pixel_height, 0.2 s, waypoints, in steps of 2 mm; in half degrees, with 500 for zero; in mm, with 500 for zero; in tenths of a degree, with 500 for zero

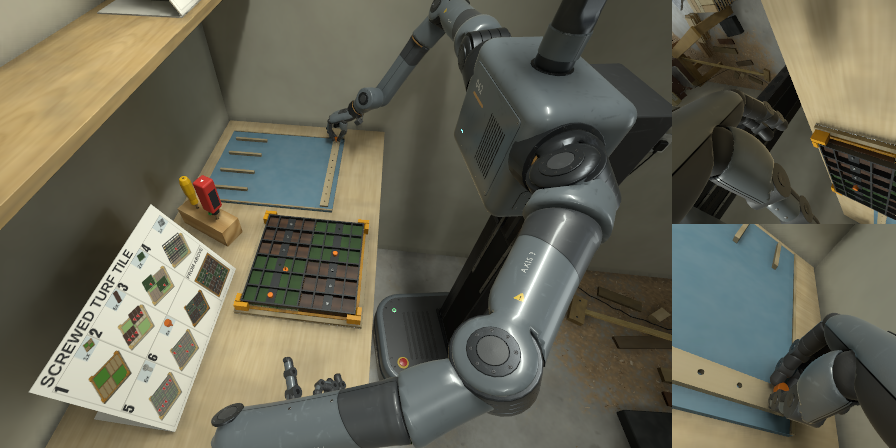R 2 827 1125, -6 100 3, -93 -7 37, 4, tips 16 37 124, 24 58 125, 6 58 124, -13 42 58. L -48 689 192, -2 24 97, -77 -63 14, 94, tips 17 8 123, 29 -101 125, 6 -103 125, -13 -40 67. Base. Camera 1726, 0 77 63, 100 0 0

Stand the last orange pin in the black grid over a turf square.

R336133461500500500496t502516494i499492497m500493497r500500500 L311373519500500500501t500500500i500500500m500500500r500500500 B500500500
